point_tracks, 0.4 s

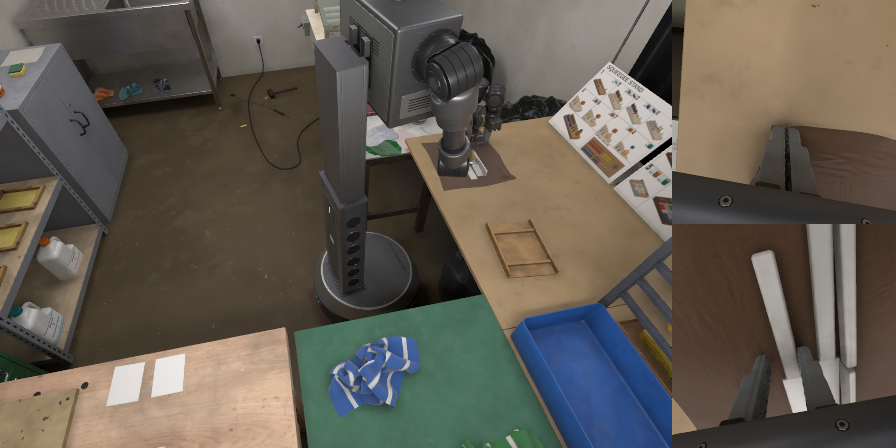R 533 -263 1491, 10 72 68, 98 -17 3, 28. L 657 -378 1577, 14 61 78, 18 76 -63, 2. Base. Camera 1864, -4 -63 -77
0: (467.9, 133.8, 1.409)
1: (457.9, 160.6, 1.490)
2: (469.1, 158.7, 1.491)
10: (490.3, 113.5, 1.483)
11: (486.0, 138.3, 1.570)
12: (483.8, 135.3, 1.583)
base: (0.000, 0.000, 0.000)

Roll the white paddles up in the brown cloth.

0: (468.1, 134.2, 1.411)
1: (458.2, 161.0, 1.492)
2: (469.3, 159.1, 1.493)
10: (490.3, 113.5, 1.483)
11: (486.0, 138.2, 1.570)
12: (483.9, 135.4, 1.583)
